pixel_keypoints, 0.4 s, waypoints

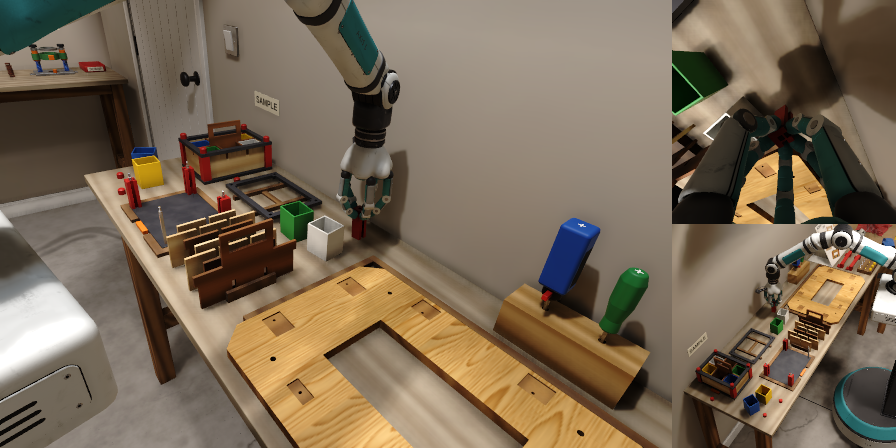R 54 -28 833, -7 86 51, 70 40 -59, 15, tips 0 -19 146, 14 -3 146, 6 12 144, -6 12 145, -17 -5 146. Base. Camera 484, 7 -86 -51

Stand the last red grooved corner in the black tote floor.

R530394496521472491527478502t500523485i472506480m491478484r509476483l528508480 B500500500
